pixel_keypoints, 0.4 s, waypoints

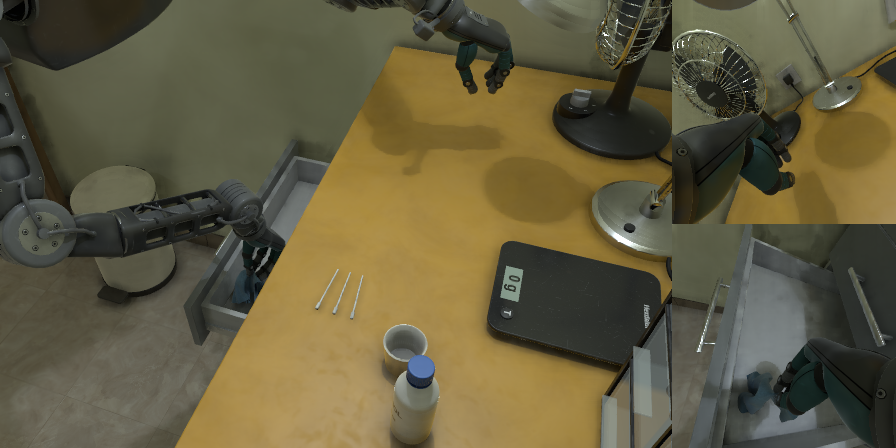R -175 98 1273, -29 83 49, 70 -17 69, 0, tips 14 37 124, 22 49 125, 4 50 125, -12 47 122. L 242 -229 979, 14 64 75, -99 12 8, 15, tips 15 -32 124, 21 -62 125, 4 -62 125, -12 -62 122. Base. Camera 1561, 0 -70 -71

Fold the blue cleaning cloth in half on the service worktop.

R431497500415568500422564500t502512496i499493497m500497499r500500500 L648195500633294500657290500t500500500i500500500m500500500r500500500
